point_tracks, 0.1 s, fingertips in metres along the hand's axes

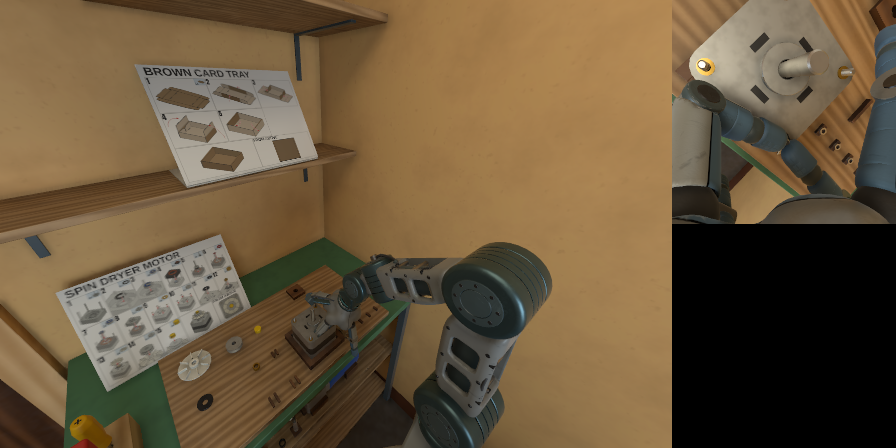R -16 305 734, -30 65 70, 69 -36 63, 1, tips 0 -10 128, 106 0 151, 0 10 128, -106 0 152. Base. Camera 729, 0 -87 -50
0: (342.1, 306.2, 0.650)
1: (327.4, 324.1, 0.727)
2: (332.2, 319.7, 0.741)
3 thumb: (0.000, -0.010, 0.128)
4 index: (0.106, 0.000, 0.151)
5 middle: (0.000, 0.010, 0.128)
6 ring: (-0.106, 0.000, 0.152)
base: (0.000, 0.000, 0.000)

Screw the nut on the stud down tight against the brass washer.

0: (341.9, 306.4, 0.649)
1: (327.4, 323.9, 0.728)
2: (332.1, 320.0, 0.740)
3 thumb: (0.000, 0.003, 0.112)
4 index: (0.099, 0.000, 0.155)
5 middle: (0.000, -0.011, 0.101)
6 ring: (-0.108, 0.000, 0.151)
